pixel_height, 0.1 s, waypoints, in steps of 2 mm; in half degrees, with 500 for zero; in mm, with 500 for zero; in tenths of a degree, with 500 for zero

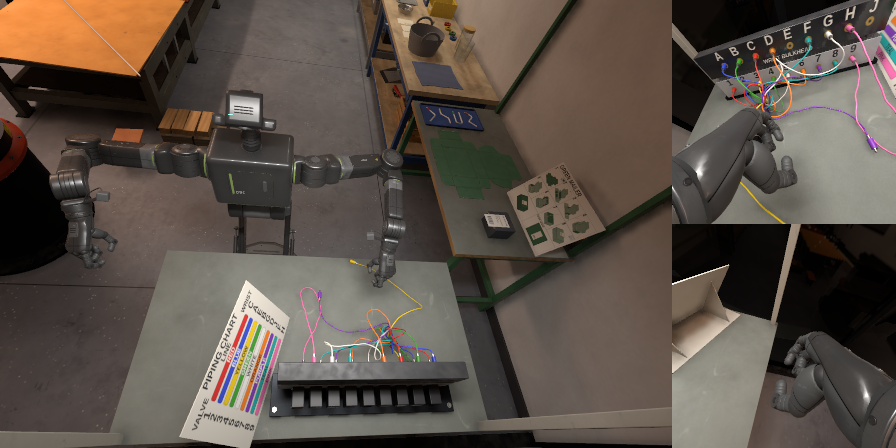R -537 893 432, 36 93 -6, -15 -1 -99, 15, tips 17 26 106, 17 68 108, 7 43 74, -10 40 66, -22 39 60. L 300 1074 507, -33 94 -6, -28 -4 96, 14, tips 17 -26 107, 17 -67 107, 6 -44 74, -10 -40 66, -22 -39 59. Base. Camera 2057, 12 81 57, 99 -15 0

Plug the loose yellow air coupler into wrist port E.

R108256582500501500501t500500500i500501500m500500499r500500499l500500500 L366265480498536501501t501500500i500500500m500500500r500500500l501501498 B500500500
